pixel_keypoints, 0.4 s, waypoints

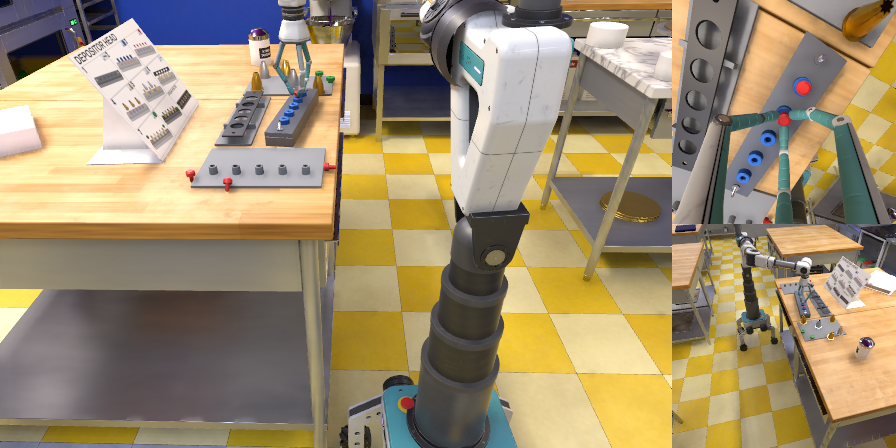R -115 -396 1418, 1 83 56, 99 6 -12, 16, tips 0 -15 199, 13 7 199, -12 7 200. Base. Camera 1438, -2 -83 -56

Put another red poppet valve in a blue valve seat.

R458243503454305504469305503t500497500i503502500m497502500 B500500500
